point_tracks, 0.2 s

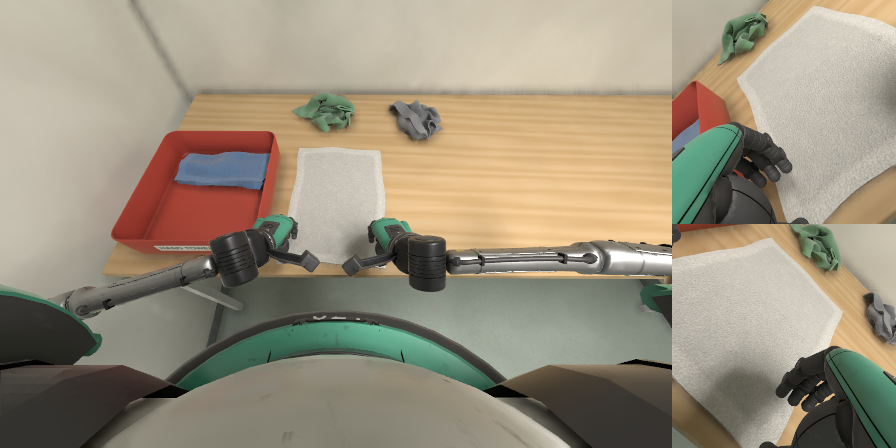R 98 61 533, 0 49 87, -14 -86 49, 43, tips 15 18 124, 21 76 125, 4 76 125, -12 77 122, -27 79 110. L -114 53 536, 0 48 88, -14 87 -48, 44, tips 15 -17 124, 21 -76 125, 4 -76 125, -12 -77 121, -28 -79 109. Base. Head 0 57. Camera 1355, 0 -49 -87
0: (386.0, 224.2, 0.429)
1: (379.1, 261.4, 0.518)
2: (373.0, 237.0, 0.549)
3: (0.015, 0.018, 0.124)
4: (0.021, 0.076, 0.125)
5: (0.004, 0.076, 0.125)
6: (-0.012, 0.077, 0.122)
7: (-0.027, 0.079, 0.110)
10: (275.9, 220.7, 0.431)
11: (284.3, 257.8, 0.521)
12: (290.6, 233.4, 0.551)
13: (0.015, -0.017, 0.124)
14: (0.021, -0.076, 0.125)
15: (0.004, -0.076, 0.125)
16: (-0.012, -0.077, 0.121)
17: (-0.028, -0.079, 0.109)
base: (0.000, 0.000, 0.000)
head: (-0.001, 0.999)

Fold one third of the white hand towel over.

0: (385.7, 225.5, 0.433)
1: (378.9, 262.3, 0.522)
2: (372.9, 238.1, 0.553)
3: (0.015, 0.017, 0.124)
10: (276.5, 222.0, 0.435)
11: (284.7, 258.8, 0.525)
12: (291.0, 234.7, 0.555)
17: (-0.027, -0.079, 0.109)
